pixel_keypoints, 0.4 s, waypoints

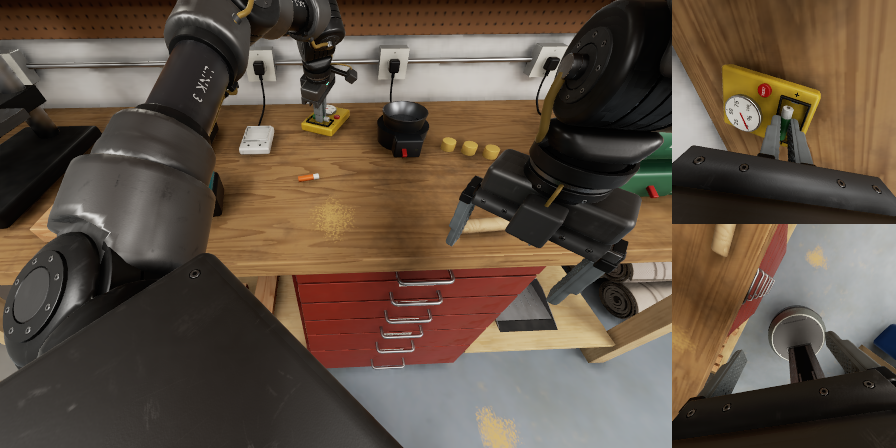R 197 44 331, 0 68 73, 74 50 -46, 110. L -44 -313 804, 1 45 89, -40 82 -41, 11. Camera 420, 0 -68 -73

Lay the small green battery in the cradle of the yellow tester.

R724433499 L481279499481345495487328503
